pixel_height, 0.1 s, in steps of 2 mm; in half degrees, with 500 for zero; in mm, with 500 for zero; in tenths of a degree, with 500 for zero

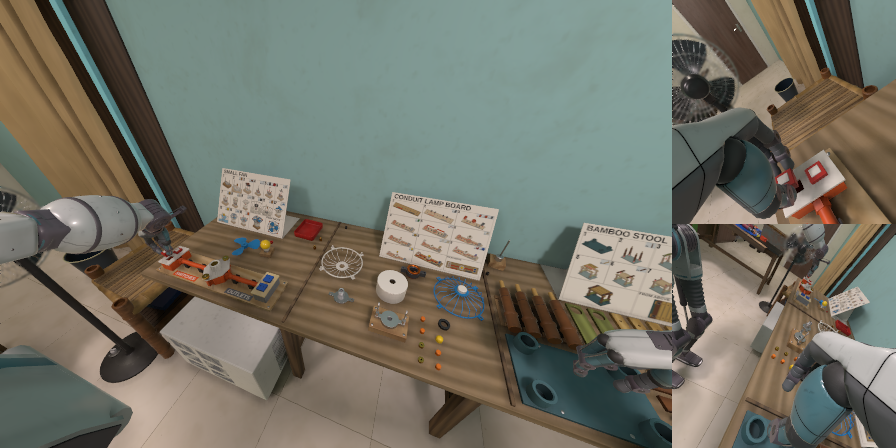R 551 530 182, 1 100 0, -91 1 41, 27, tips 21 25 154, 22 91 155, 9 55 92. L -710 643 682, 1 100 1, 92 0 -39, 19, tips 21 -39 153, 34 -78 155, 9 -78 155. Base. Camera 1550, 0 60 80, 100 0 0

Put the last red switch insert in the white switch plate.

R602376510500500500501t501500500i500500500m500500499 L166251447500499501485t501482495i499509498m500508497 B500500500
